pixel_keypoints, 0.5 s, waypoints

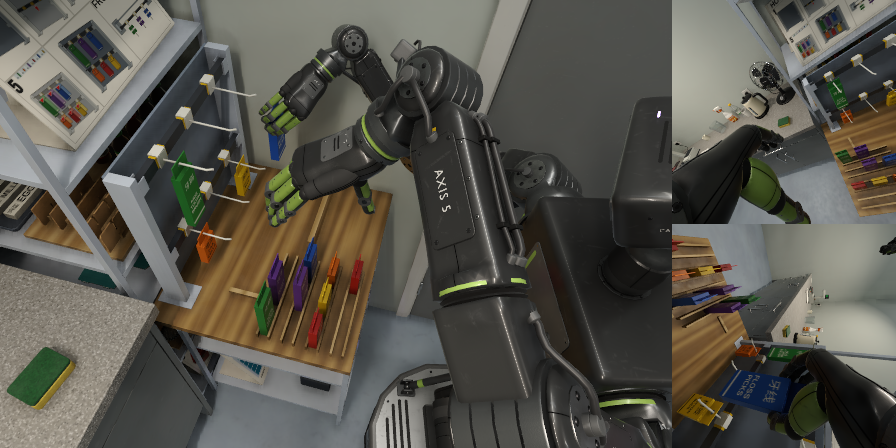R -127 -228 998, -71 26 65, -25 77 -58, 47, tips 15 16 124, 21 78 126, 4 78 125, -12 72 121, -28 74 109. L -16 -25 592, -4 59 80, 100 3 2, 96, tips 15 12 123, 21 -106 124, 4 -106 125, -13 -107 122, -28 -104 102. Base. Camera 1044, 4 -59 -80

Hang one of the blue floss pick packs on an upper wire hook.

R467284511435311506427332515t502513498i500492499m499495499r500500500l500500500 L488367500 B500500500
